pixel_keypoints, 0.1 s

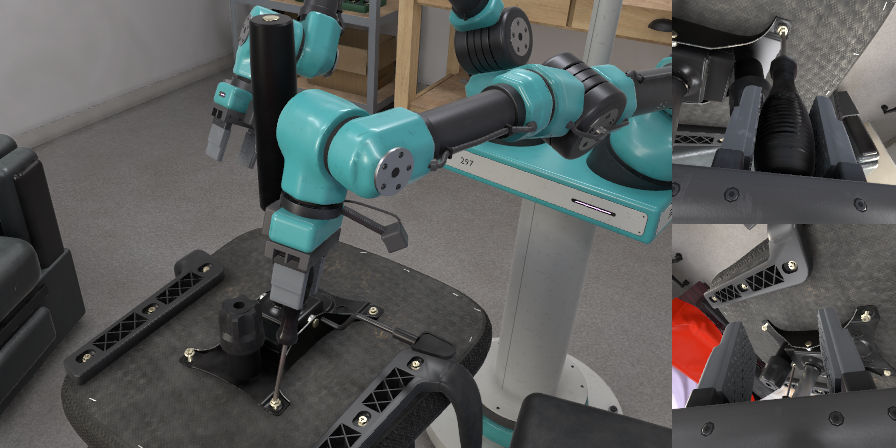R -166 -110 1078, -33 93 17, 73 14 67, 49. L -48 74 799, -19 90 39, -36 30 -88, 34. Camera 1450, 0 -85 -53

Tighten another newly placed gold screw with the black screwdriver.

R419287500 L477455502452596524466592481
